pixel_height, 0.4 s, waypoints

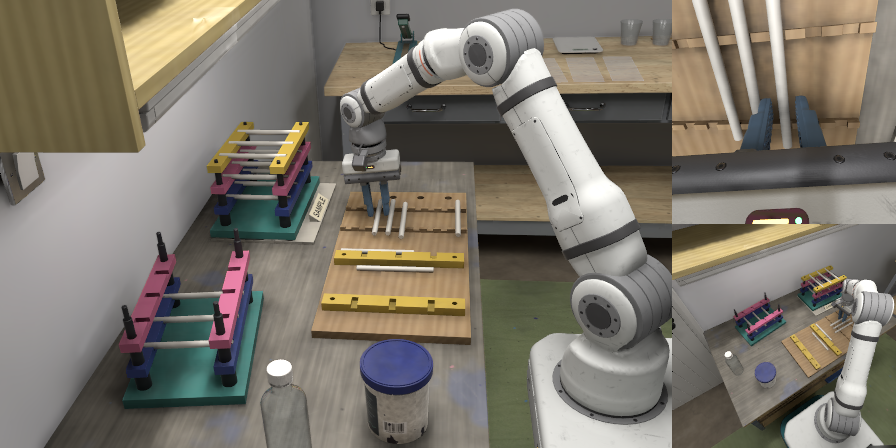R 46 676 1265, 10 99 -2, -98 10 15, 22. Base. Camera 706, -3 49 87, 100 6 0

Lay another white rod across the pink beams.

R377208031500500500479 B500500500
